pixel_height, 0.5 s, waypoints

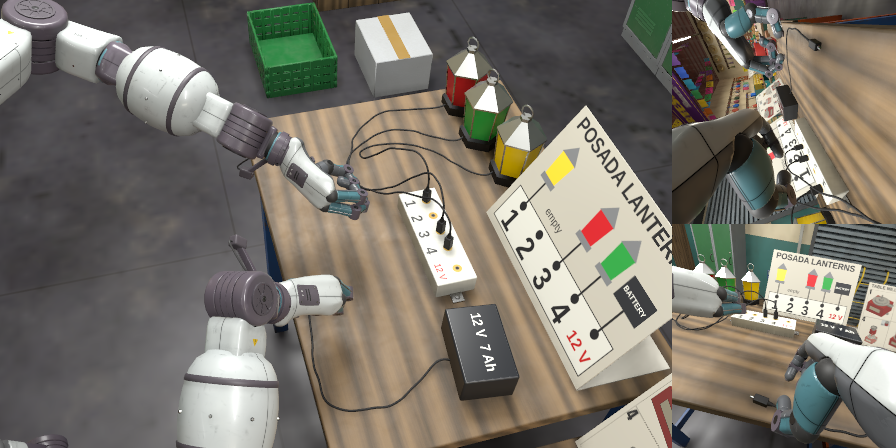R -28 1107 742, -4 93 37, 99 -1 14, 15, tips 24 34 133, 26 83 135, 9 54 93. L 66 1038 962, 86 41 31, -34 2 94, 12, tips 24 -36 133, 26 -81 135, 9 -54 93. Base. Camera 1164, 1 76 64, 100 -1 0

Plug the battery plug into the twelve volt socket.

R304304018499502500501t500500500i500500500m500500500 L363189125500500500499t500501500i500500500m500500500 B500500500
